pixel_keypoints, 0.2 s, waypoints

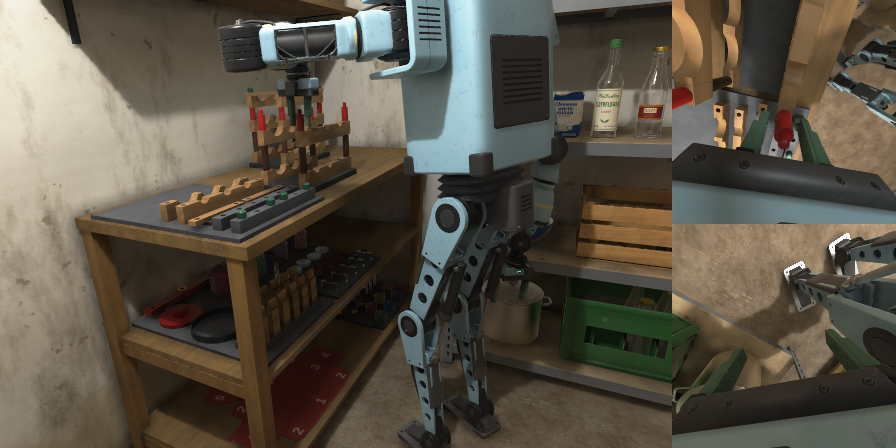R 591 253 1491, -10 96 28, -94 1 -35, 110. L -104 -300 1270, 4 94 33, 89 12 -45, 41. Base. Camera 1172, -4 -95 -32

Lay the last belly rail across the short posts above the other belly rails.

R676560501684606500654610500 L461277497472342498455341498 B500500500
